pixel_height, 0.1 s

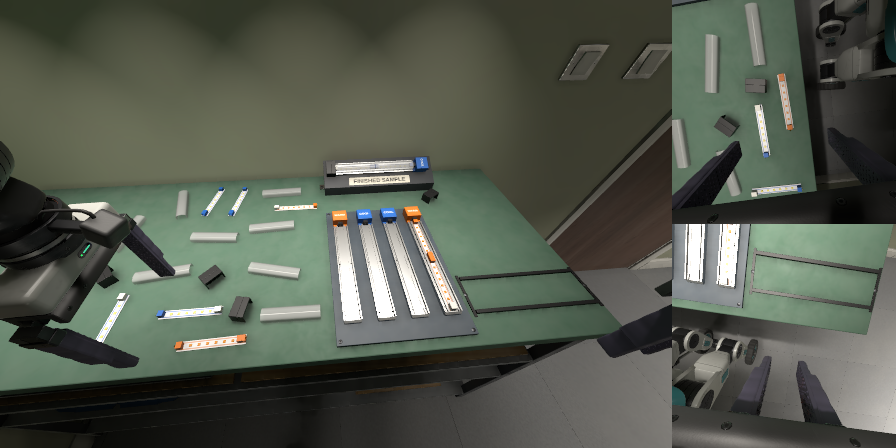R 400 346 108, 0 100 0, 100 0 8, 38. L -290 354 159, 1 100 3, 9 3 -100, 128. Base. Head 0 46. Camera 499, 0 72 70, 100 0 0

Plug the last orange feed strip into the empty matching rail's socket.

R629343153 L141313147497498501500
